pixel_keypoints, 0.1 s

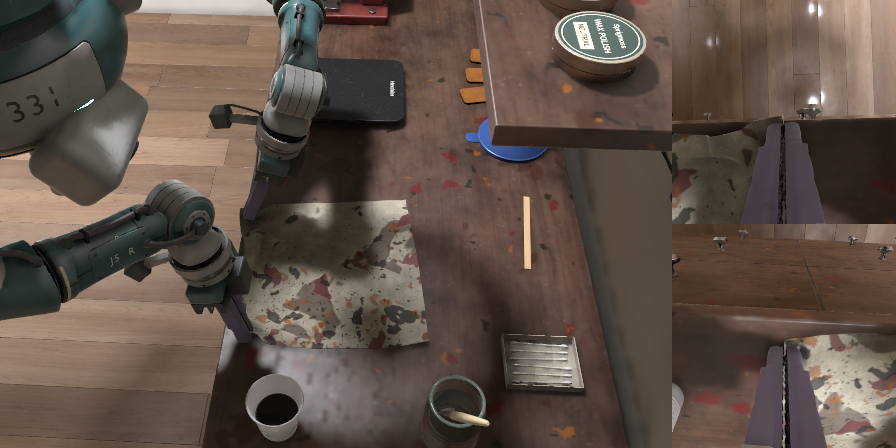R -120 137 902, 20 65 73, 10 -76 65, 2. L -125 -22 1026, -34 62 71, 0 -75 66, 2. Camera 790, -1 -65 -76

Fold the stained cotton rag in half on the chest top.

R377568475409661479411644476 L443370493419453490418471486
